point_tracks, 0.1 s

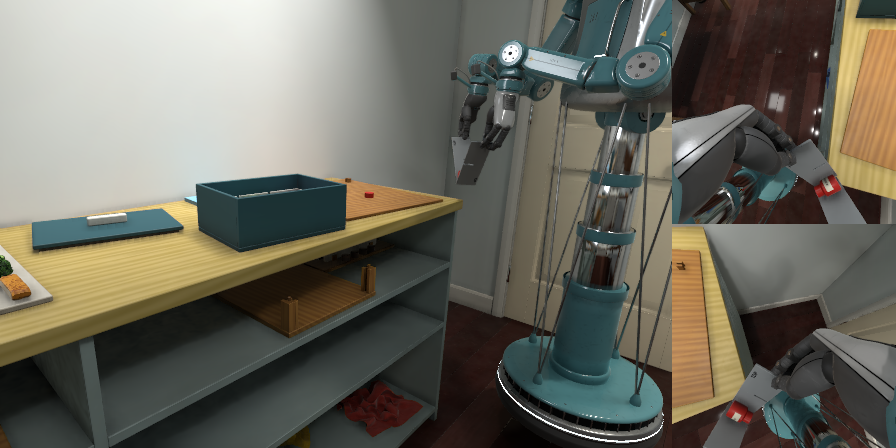R 405 -273 1348, -20 92 -33, 7 35 93, 0, tips 15 41 124, 24 52 126, 6 53 125. L 402 -217 1149, -18 63 75, -4 -77 64, 0, tips 15 -41 124, 24 -51 125, 6 -53 125. Base. Camera 1068, 2 -96 -27
0: (467.4, 104.8, 1.387)
1: (464.3, 134.7, 1.338)
2: (463.0, 138.1, 1.357)
3: (0.015, 0.041, 0.124)
4: (0.024, 0.052, 0.126)
5: (0.006, 0.053, 0.125)
10: (506.7, 104.4, 1.059)
11: (484.0, 139.6, 1.156)
12: (486.0, 144.5, 1.143)
13: (0.015, -0.041, 0.124)
14: (0.024, -0.051, 0.125)
15: (0.006, -0.053, 0.125)
base: (0.000, 0.000, 0.000)

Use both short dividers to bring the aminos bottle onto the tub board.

0: (454.7, 104.9, 1.413)
1: (451.0, 134.1, 1.363)
2: (449.9, 137.6, 1.383)
3: (0.026, 0.087, 0.090)
4: (0.015, 0.022, 0.108)
5: (0.005, 0.031, 0.111)
10: (488.8, 104.6, 1.084)
11: (467.9, 138.9, 1.181)
12: (469.6, 143.7, 1.168)
13: (0.025, -0.086, 0.093)
14: (0.015, -0.022, 0.107)
15: (0.004, -0.029, 0.109)
